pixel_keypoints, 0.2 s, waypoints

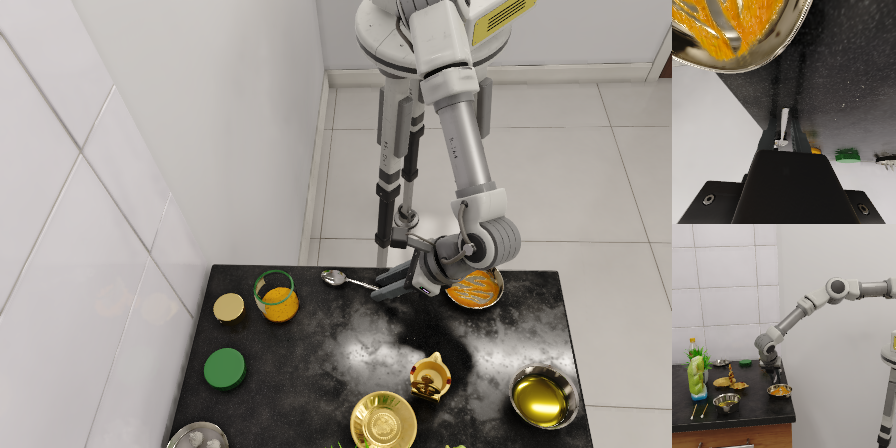R 76 106 890, -52 34 79, -32 78 -54, 20. Camera 1677, -8 -59 -80

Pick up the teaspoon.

R590564500545585494543600506
